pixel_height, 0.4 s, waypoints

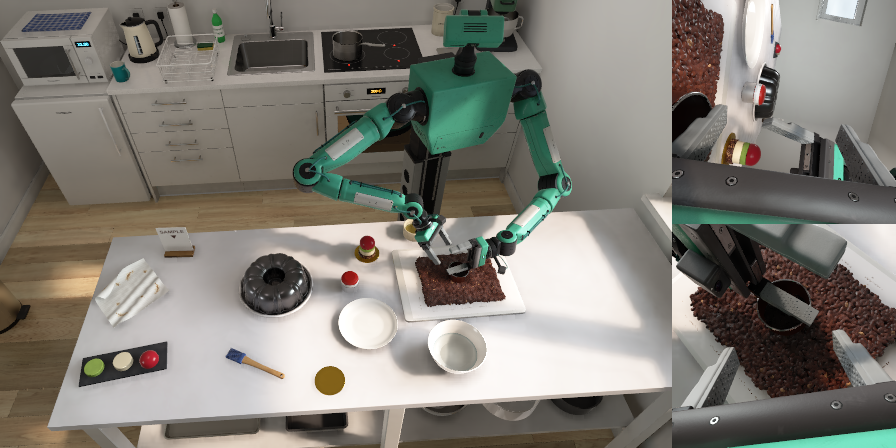R 344 1327 1115, 54 78 -31, -51 1 -86, 92. L 369 1317 1063, -95 7 -31, -7 -100 -2, 107. Base. Camera 1443, -2 73 69, 100 2 0

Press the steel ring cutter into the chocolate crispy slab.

R441251115 L452260127500499501502 B500500500
